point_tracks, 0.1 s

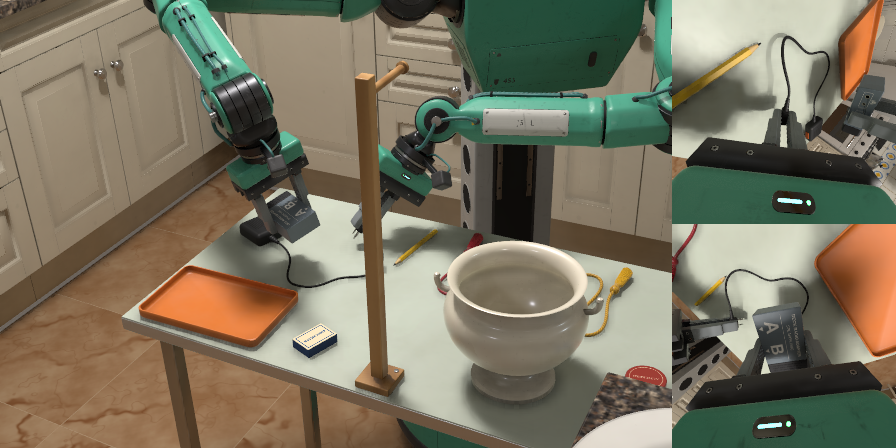R -76 -15 1494, 28 76 58, -80 52 -29, 55. L 44 -3 1563, -57 78 25, -78 -41 -48, 9. Camera 825, -6 -86 -50
0: (261.2, 151.7, 1.424)
1: (305.8, 201.0, 1.505)
2: (266.9, 226.0, 1.483)
10: (405.0, 162.6, 1.533)
11: (355.0, 217.5, 1.556)
12: (368.7, 224.8, 1.570)

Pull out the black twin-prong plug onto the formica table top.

0: (257.6, 154.1, 1.416)
1: (295.3, 207.6, 1.497)
2: (261.5, 228.0, 1.474)
10: (404.0, 170.0, 1.539)
11: (356.5, 225.7, 1.565)
12: (365.8, 230.6, 1.574)
